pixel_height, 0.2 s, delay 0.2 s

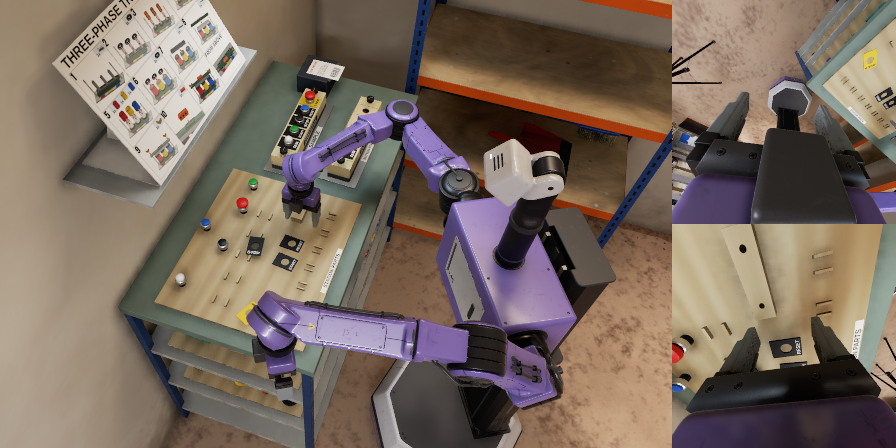R -61 1334 998, 1 100 0, 94 -1 -35, 72. L -77 1077 443, 0 100 0, -18 0 98, 94. Base. Camera 1397, 2 81 59, 100 -3 0

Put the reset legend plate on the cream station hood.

R291237036499501501500 L281368320500500500500 B500500500
